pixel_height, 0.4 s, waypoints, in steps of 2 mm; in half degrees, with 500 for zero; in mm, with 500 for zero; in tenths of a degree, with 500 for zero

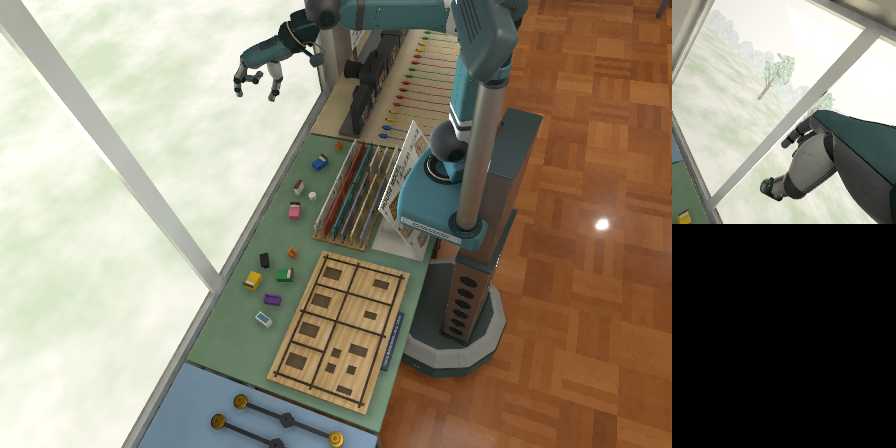R -259 630 805, -35 93 -9, -93 -36 -8, 36, tips 15 12 125, 15 82 126, 6 44 74. Base. Camera 2203, -10 82 57, 99 12 0

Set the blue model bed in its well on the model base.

R258103728500525493500t500500500i500500500m500500500 B500500500
